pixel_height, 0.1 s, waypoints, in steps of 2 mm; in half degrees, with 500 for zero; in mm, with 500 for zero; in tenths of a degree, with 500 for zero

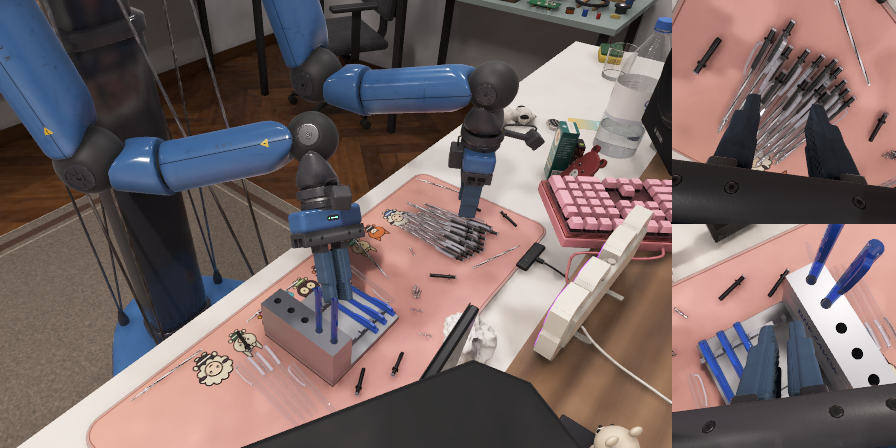R 5 533 482, 17 77 -62, -87 -18 -46, 12. L 242 549 718, 0 100 0, -19 0 -98, 40. Base. Camera 1375, 0 64 77, 100 -1 0

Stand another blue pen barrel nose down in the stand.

R346290415563470528500 L466202413500500500500 B500500500
